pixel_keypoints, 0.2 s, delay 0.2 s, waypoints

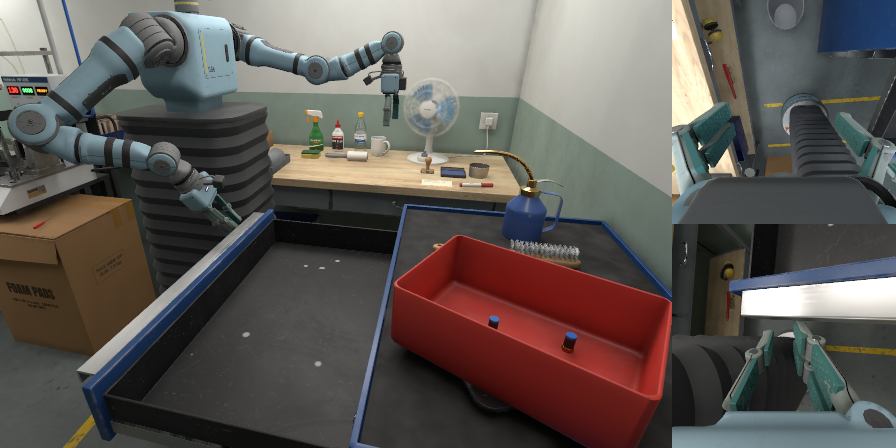R -272 -5 999, 50 61 62, -13 75 -64, 25. L 170 -326 1226, 1 91 42, -24 41 -88, 120. Camera 1339, -1 -91 -42

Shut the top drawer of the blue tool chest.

R394459479430489482425513477 L553288500549353500554342500
